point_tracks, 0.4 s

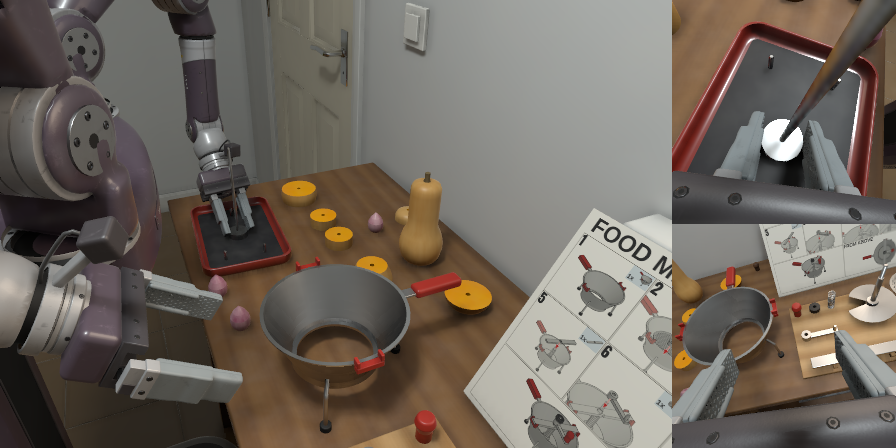R -114 110 470, 78 31 55, 34 53 -78, 94. L -200 5 1033, 34 93 -14, -87 25 -42, 39. Base. Camera 574, 0 -85 -52
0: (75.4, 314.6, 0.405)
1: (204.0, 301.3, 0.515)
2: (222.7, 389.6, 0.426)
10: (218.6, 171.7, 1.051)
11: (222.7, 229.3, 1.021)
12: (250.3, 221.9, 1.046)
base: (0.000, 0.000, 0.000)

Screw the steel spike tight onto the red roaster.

0: (75.4, 315.1, 0.404)
1: (204.0, 301.7, 0.515)
2: (222.8, 390.1, 0.426)
10: (218.8, 170.5, 1.051)
11: (218.8, 229.3, 1.017)
12: (255.3, 219.2, 1.050)
